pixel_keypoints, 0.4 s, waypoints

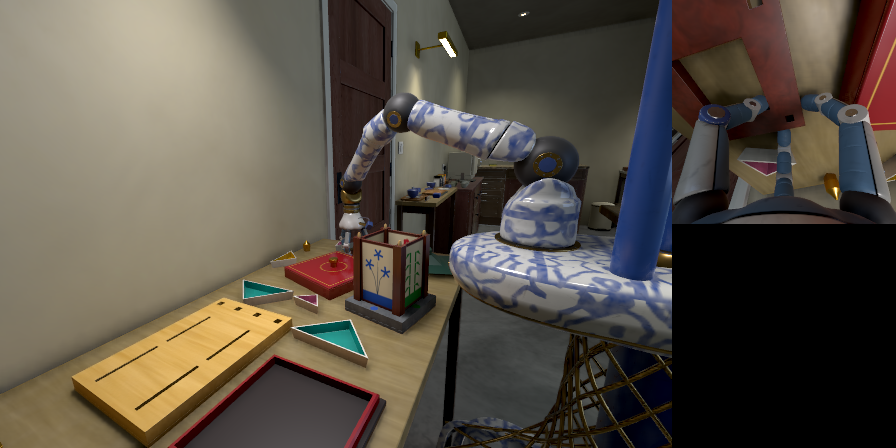R 60 102 1090, 3 97 23, -99 6 -11, 44, tips 0 -28 147, 26 15 147, -26 16 147. Base. Camera 364, -3 -97 -23

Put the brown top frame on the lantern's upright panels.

R515492500521540499510541501t500519492i478488490m522487490 B500500500
